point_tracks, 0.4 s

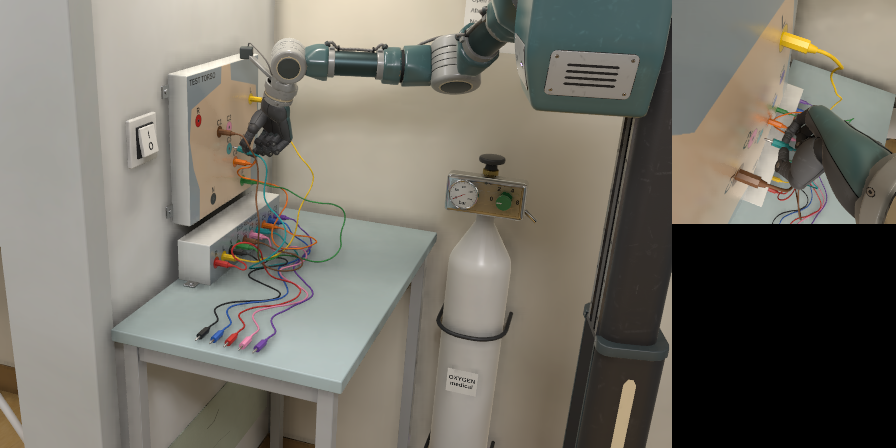R -185 -139 1577, -57 82 -3, 27 22 94, 0, tips 16 35 106, 19 55 108, 7 45 62, -10 43 56, -22 42 51. Base. Camera 656, 4 -93 -36
0: (278.1, 107.4, 1.580)
1: (242.6, 153.8, 1.567)
2: (246.3, 156.7, 1.586)
3: (0.016, 0.035, 0.106)
4: (0.019, 0.055, 0.108)
5: (0.007, 0.045, 0.062)
6: (-0.010, 0.043, 0.056)
7: (-0.022, 0.042, 0.051)
base: (0.000, 0.000, 0.000)

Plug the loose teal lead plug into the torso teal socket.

0: (277.8, 108.4, 1.581)
1: (242.7, 154.9, 1.568)
2: (246.5, 157.9, 1.587)
3: (0.019, 0.049, 0.099)
4: (0.022, 0.042, 0.099)
6: (-0.010, 0.042, 0.056)
7: (-0.021, 0.041, 0.051)
base: (0.000, 0.000, -0.001)
